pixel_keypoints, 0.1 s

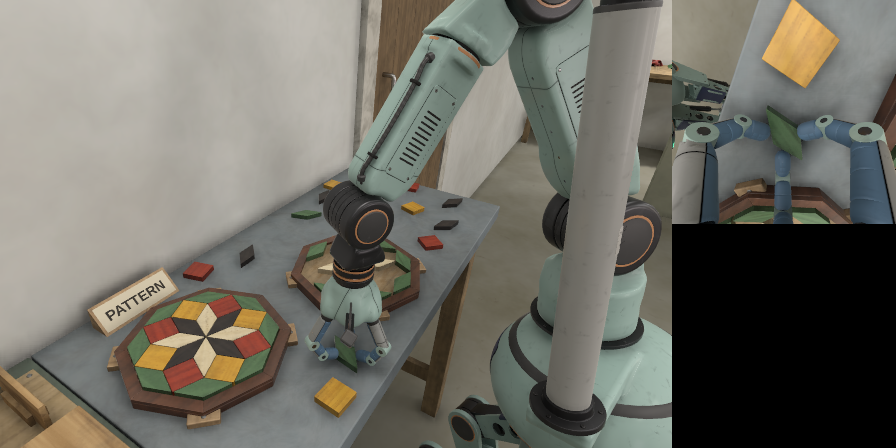R 18 206 689, -4 87 49, -83 -30 47, 33, tips 0 -25 132, 21 12 132, -21 10 132. Base. Camera 525, 3 -87 -49

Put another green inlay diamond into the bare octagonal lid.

R515601500520697505501681495t500502499i494497497m505500499 B500500500
